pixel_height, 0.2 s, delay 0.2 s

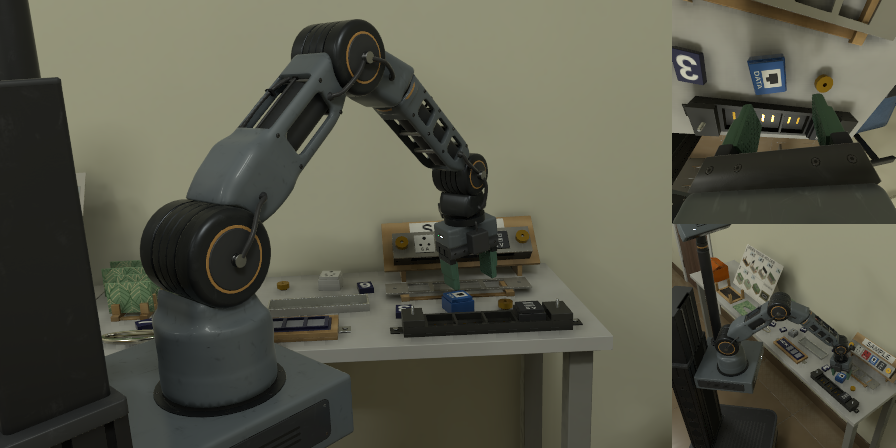R 214 382 1123, 10 99 10, 93 -13 35, 64. Base. Camera 458, -2 24 97, 100 6 0

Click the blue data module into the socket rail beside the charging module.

R458284051489514511500 B500500500
